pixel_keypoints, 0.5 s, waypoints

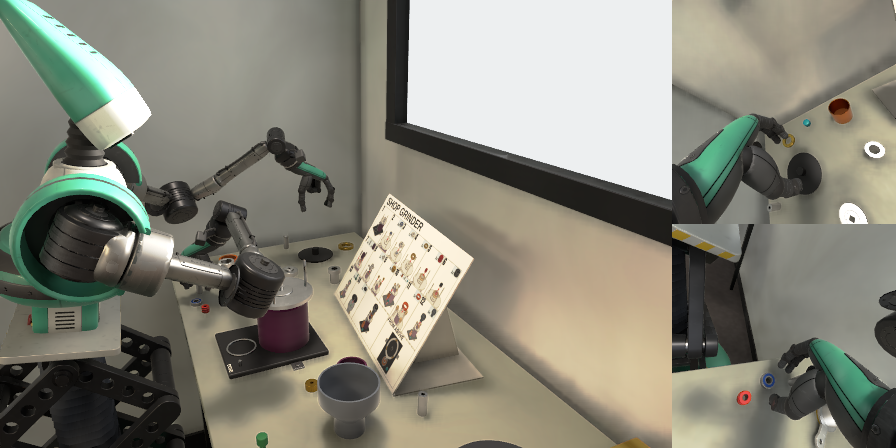R -351 153 1320, 2 94 35, -94 -10 32, 41, tips 15 19 124, 24 75 125, 6 75 125, -9 40 66, -22 39 60. L -58 -55 1486, 3 94 34, -85 20 -48, 65, tips 15 -7 124, 24 -87 125, 6 -87 125, -10 -40 66, -22 -39 60. Base. Camera 651, -2 -94 -35

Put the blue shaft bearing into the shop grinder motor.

R353528502369594507348592497t500500500i500500500m500499500r500500500l500500500 L480411501468476500496467502t500500500i500500500m500499500r500500500l501500500 B500500500
